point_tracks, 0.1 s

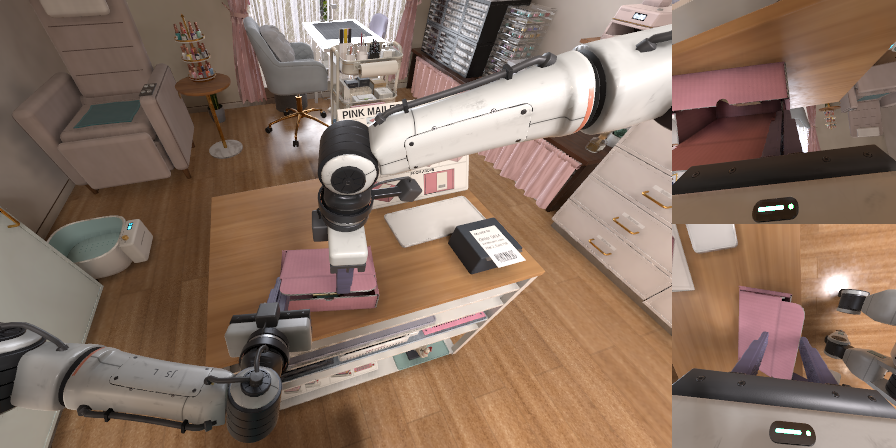R 11 85 492, -1 60 80, 6 80 -60, 58. L -113 128 568, -5 -34 94, -100 7 -3, 2. Base. Head -3 48. Camera 1303, 0 -67 -74
0: (342.8, 232.0, 0.396)
1: (339.3, 251.0, 0.515)
2: (342.5, 289.4, 0.469)
10: (272.4, 322.5, 0.455)
11: (276.7, 283.8, 0.567)
12: (287.0, 283.0, 0.568)
base: (0.000, 0.000, 0.000)
head: (-0.053, 0.838)

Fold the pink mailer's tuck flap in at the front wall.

0: (342.8, 233.9, 0.404)
1: (339.2, 252.2, 0.523)
2: (342.5, 290.1, 0.477)
10: (272.3, 322.5, 0.455)
11: (277.0, 283.7, 0.568)
12: (286.5, 282.9, 0.568)
